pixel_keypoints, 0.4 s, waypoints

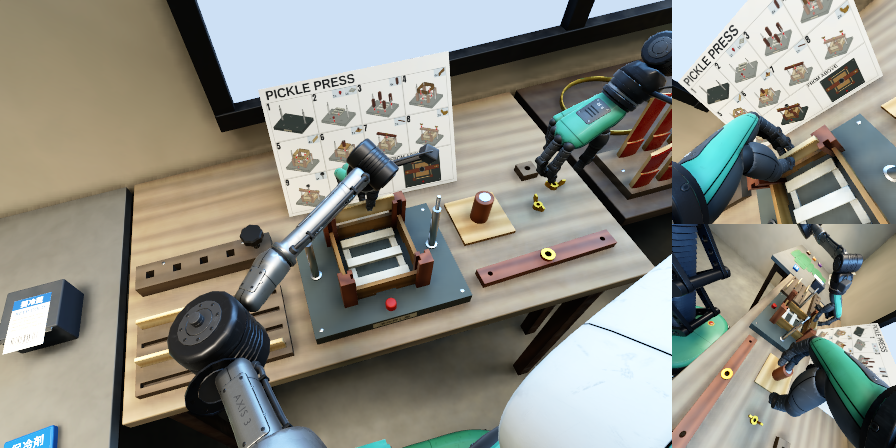R 419 -100 764, 9 58 81, -96 28 -9, 43, tips 15 18 125, 24 76 126, 6 76 126, -10 40 66, -22 39 60. L 64 -47 852, 11 63 77, 25 73 -64, 4, tips 16 -36 125, 24 -55 126, 7 -55 125, -10 -43 56, -22 -42 51. Base. Camera 796, -10 -58 -81

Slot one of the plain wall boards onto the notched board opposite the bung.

R753342498742411500709425499t499499500l500501499 L527410519532479521529470516t502489497i498506497m499506497r500500500l501501500 B501500500
